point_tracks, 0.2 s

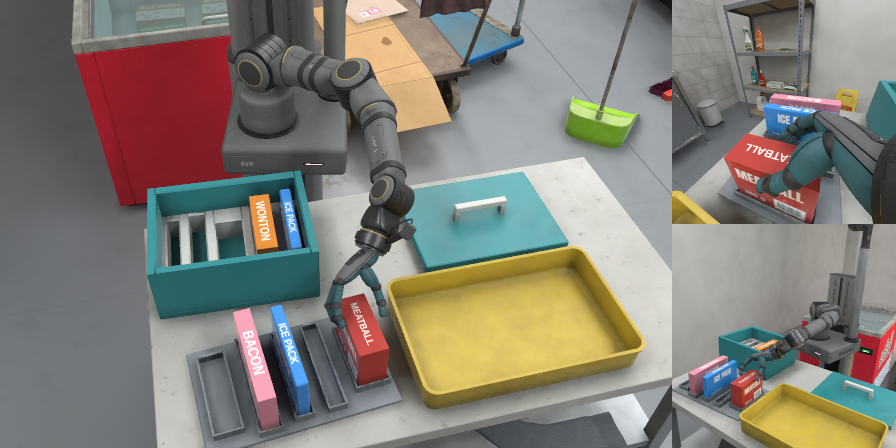R 43 158 1198, 23 97 -1, -95 22 -22, 62, tips 13 2 105, 17 76 105, 3 76 106. Base. Camera 1072, 0 -71 -71
0: (344.2, 246.8, 1.199)
1: (382.6, 309.1, 1.207)
2: (337.5, 321.0, 1.189)
3: (0.013, 0.002, 0.105)
4: (0.017, 0.076, 0.105)
5: (0.003, 0.076, 0.106)
base: (0.000, 0.000, 0.000)

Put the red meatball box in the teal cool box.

0: (344.7, 253.9, 1.205)
1: (381.0, 316.5, 1.212)
2: (340.1, 327.4, 1.195)
3: (0.013, 0.006, 0.105)
4: (0.017, 0.071, 0.105)
5: (0.003, 0.071, 0.106)
